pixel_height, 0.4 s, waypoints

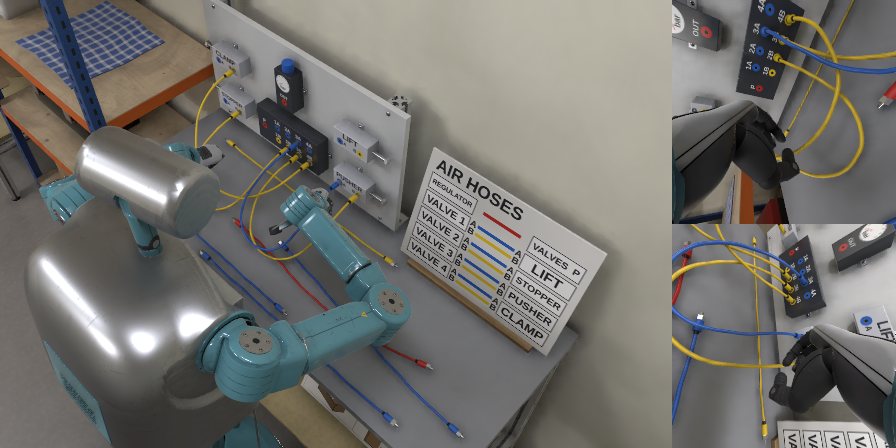R -19 1208 1007, 35 94 4, -2 -3 100, 6, tips 17 32 106, 18 62 108, 6 44 74. L -341 1226 1197, -29 88 37, -70 7 -71, 5, tips 18 -32 107, 18 -62 108, 6 -44 74. Base. Camera 1337, 0 77 64, 100 0 0

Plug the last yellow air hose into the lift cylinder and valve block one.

R327221129500500500501t500500500i500500500m500500500 L204169111500500500501t499501500i500500500m500500500 B502467500
